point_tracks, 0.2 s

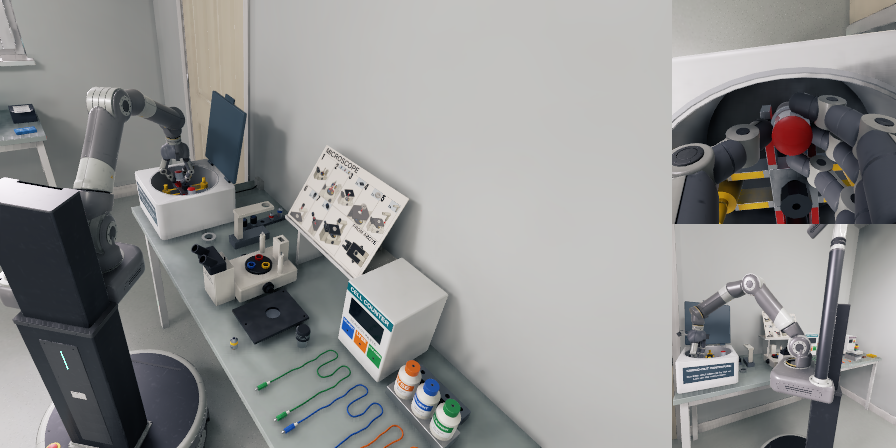R -702 -209 1791, -15 77 63, 88 -19 43, 29, tips 0 -21 175, 30 13 174, 0 31 179, -30 14 176. Base. Camera 1844, 12 -82 -56
0: (174.3, 152.4, 1.716)
1: (171.3, 176.7, 1.780)
2: (182.8, 175.2, 1.801)
3: (0.000, -0.021, 0.175)
4: (0.030, 0.013, 0.174)
5: (0.000, 0.031, 0.179)
6: (-0.030, 0.014, 0.176)
base: (0.000, 0.000, 0.000)

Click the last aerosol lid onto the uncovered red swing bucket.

0: (174.9, 151.6, 1.714)
1: (173.3, 176.0, 1.780)
2: (181.3, 175.1, 1.795)
3: (0.000, -0.008, 0.170)
4: (0.030, 0.013, 0.175)
5: (0.000, 0.013, 0.175)
